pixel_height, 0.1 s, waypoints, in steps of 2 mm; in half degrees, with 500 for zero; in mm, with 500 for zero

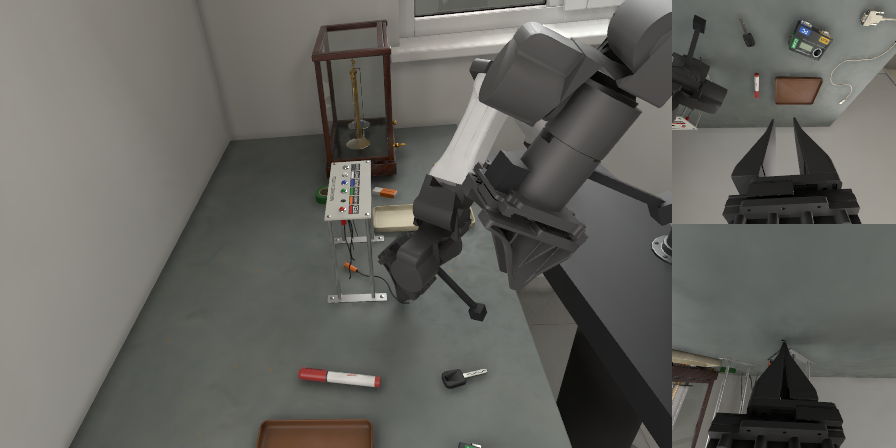R 58 651 647, -49 77 41, -64 0 -77, 0. L 154 355 378, -50 87 -4, 9 1 -100, 25. Camera 1445, -6 58 81, 99 11 0

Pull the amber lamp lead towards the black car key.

R402297397500500499500 L514272545500500500500
